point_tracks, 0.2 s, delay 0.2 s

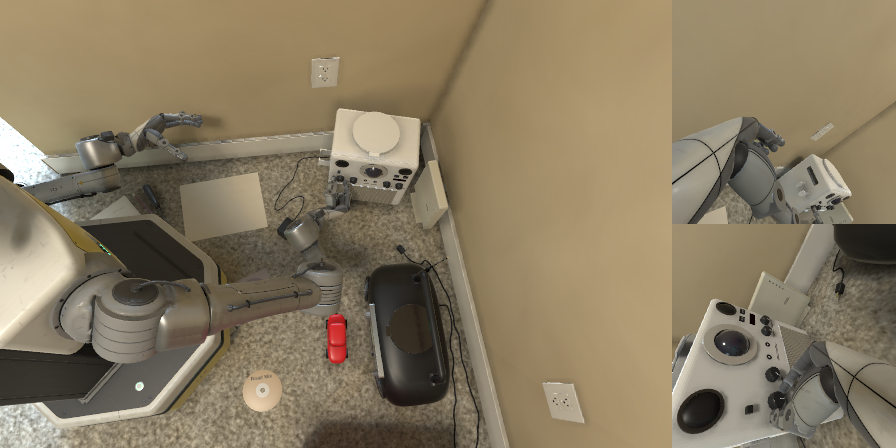R 13 -133 1346, 10 -93 35, 79 29 54, 15, tips 15 28 134, 17 70 136, 7 48 68, -11 47 60. L -394 -235 1136, 95 25 17, -16 89 -42, 104, tips 9 10 133, 25 -112 135, 7 -113 135, -11 -113 131. Camera 1394, 6 -34 -94
0: (335.0, 216.3, 1.304)
1: (334.6, 179.7, 1.336)
2: (343.3, 183.4, 1.355)
3: (0.015, 0.028, 0.134)
4: (0.017, 0.070, 0.136)
5: (0.007, 0.048, 0.068)
6: (-0.011, 0.047, 0.060)
10: (143.3, 123.0, 1.116)
11: (181.8, 154.9, 1.110)
12: (195.9, 118.1, 1.163)
13: (0.009, 0.010, 0.133)
14: (0.025, -0.112, 0.135)
15: (0.007, -0.113, 0.135)
16: (-0.011, -0.113, 0.131)

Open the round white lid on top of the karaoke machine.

0: (333.9, 227.3, 1.290)
1: (332.5, 189.6, 1.320)
2: (343.1, 194.0, 1.343)
3: (0.014, 0.024, 0.134)
4: (0.017, 0.078, 0.136)
5: (0.007, 0.048, 0.078)
6: (-0.011, 0.044, 0.070)
10: (143.2, 123.0, 1.116)
11: (181.8, 154.9, 1.110)
12: (195.9, 118.1, 1.162)
